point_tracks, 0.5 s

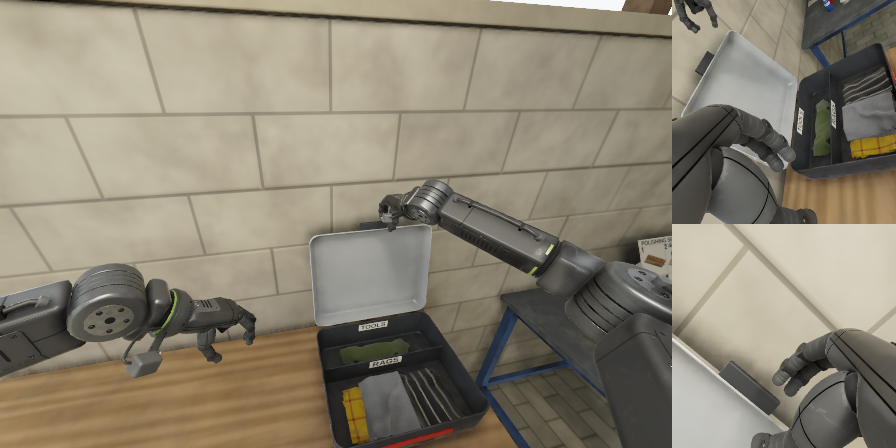R 139 -8 675, -8 62 78, -19 -78 59, 39, tips 12 13 104, 20 65 105, 6 65 105, -8 34 55, -18 32 50. L -179 212 428, 6 87 49, -74 37 -56, 40, tips 13 -13 104, 20 -65 105, 6 -65 105, -8 -33 55, -18 -33 50. Base. Head -12 27. Camera 817, 0 -89 -46
0: (398.5, 188.1, 0.581)
1: (389.5, 228.7, 0.657)
2: (382.6, 211.8, 0.692)
3: (0.012, 0.013, 0.104)
4: (0.020, 0.065, 0.105)
5: (0.006, 0.065, 0.105)
6: (-0.008, 0.034, 0.055)
7: (-0.018, 0.032, 0.050)
10: (210.5, 295.5, 0.368)
11: (214.2, 357.1, 0.411)
12: (247.8, 334.8, 0.445)
13: (0.013, -0.013, 0.104)
14: (0.020, -0.065, 0.105)
15: (0.006, -0.065, 0.105)
16: (-0.008, -0.033, 0.055)
17: (-0.018, -0.033, 0.050)
base: (0.000, 0.000, 0.000)
head: (-0.209, 0.472)

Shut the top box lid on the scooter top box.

0: (388.0, 186.6, 0.644)
1: (380.9, 223.8, 0.720)
2: (375.0, 208.8, 0.755)
3: (0.013, 0.013, 0.104)
7: (-0.017, 0.032, 0.050)
10: (210.4, 295.4, 0.369)
11: (214.0, 357.0, 0.411)
12: (247.8, 334.7, 0.445)
16: (-0.008, -0.034, 0.055)
17: (-0.017, -0.033, 0.050)
head: (-0.208, 0.474)
